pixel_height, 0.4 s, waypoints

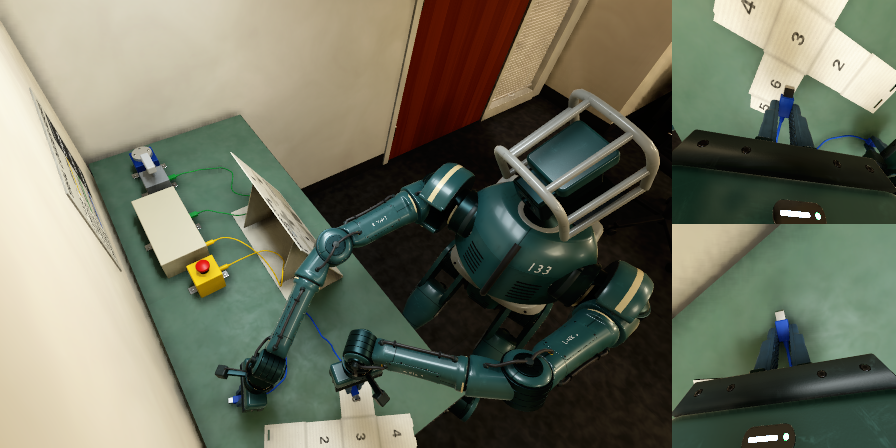R -175 1073 274, -39 92 -8, -19 0 98, 16. L 100 982 281, 2 100 -7, -94 -1 -34, 16. Base. Camera 1089, 5 79 62, 100 -6 0

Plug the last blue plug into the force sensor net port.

R241392051500500500485 L353382142500500500485 B500500500
